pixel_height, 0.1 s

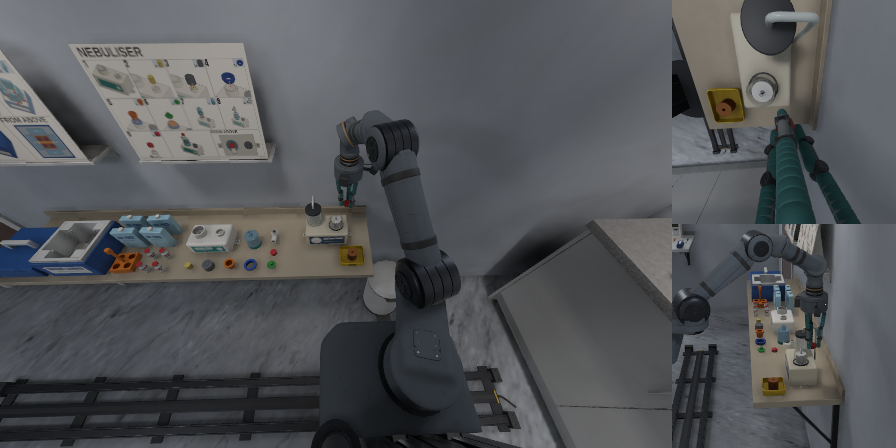R 44 657 624, 0 100 0, -69 0 73, 28. Camera 840, 0 79 61, 100 0 0

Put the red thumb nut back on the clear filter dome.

R340201200500483500493
